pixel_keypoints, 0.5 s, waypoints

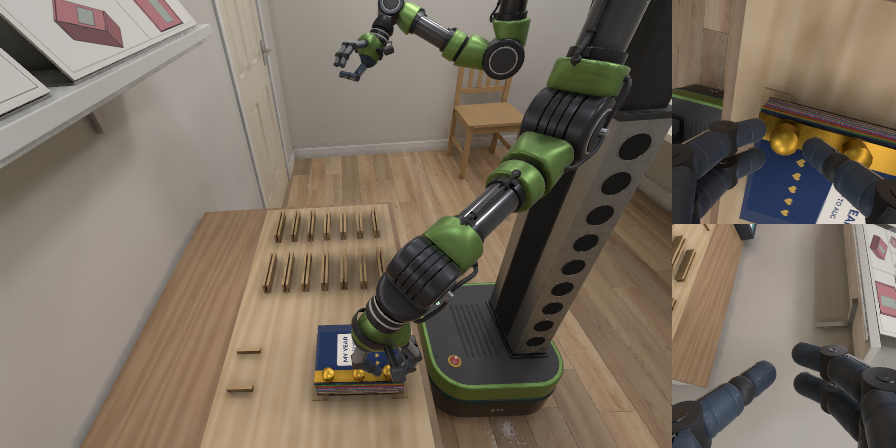R 18 -428 927, -68 63 -38, -22 -67 -71, 11, tips 0 -14 145, 12 14 147, -12 14 147. L 92 249 590, 20 75 62, -97 24 3, 25, tips 0 21 146, 12 -21 147, -12 -20 147. Base. Camera 1452, -7 -78 -62

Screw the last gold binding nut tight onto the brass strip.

R534239500t500500500i500500500m500499500 L544658503541721500561706513t500499500i500500500m500500500 B500500500
